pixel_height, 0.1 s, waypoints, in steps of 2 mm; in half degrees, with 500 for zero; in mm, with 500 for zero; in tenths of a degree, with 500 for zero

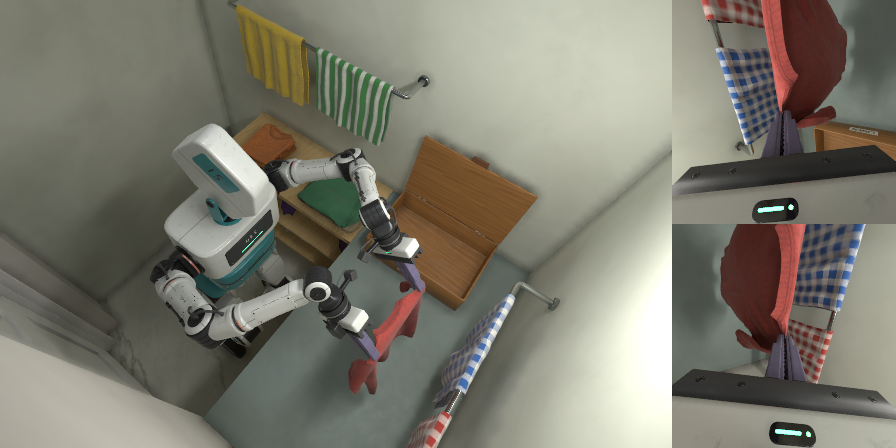R 137 1008 230, 54 74 -40, 60 -67 -44, 2. L 270 1008 412, 53 75 -40, -60 67 45, 2. Base. Camera 2303, 4 86 51, 100 -5 0

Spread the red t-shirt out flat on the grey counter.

R372353648500500501498 L417284647501500500498 B500500500
